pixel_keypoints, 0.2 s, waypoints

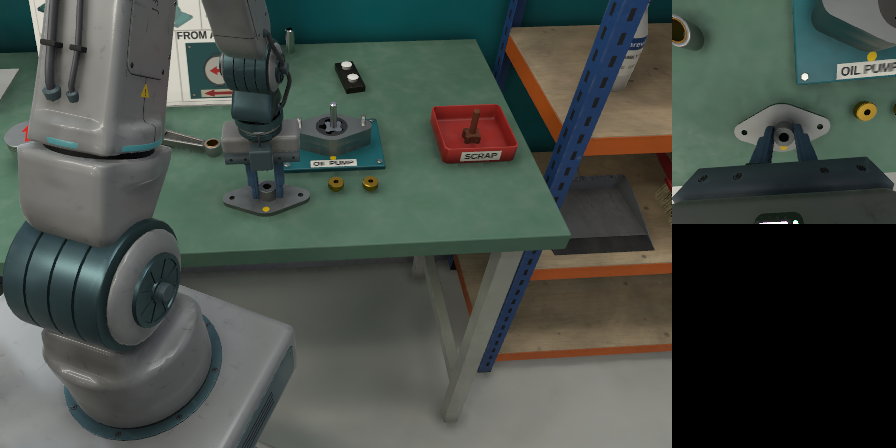R -112 -56 880, -1 69 73, 100 -5 5, 27. Base. Camera 625, 0 -69 -73

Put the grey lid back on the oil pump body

R422345487424437489436437488 B500500499
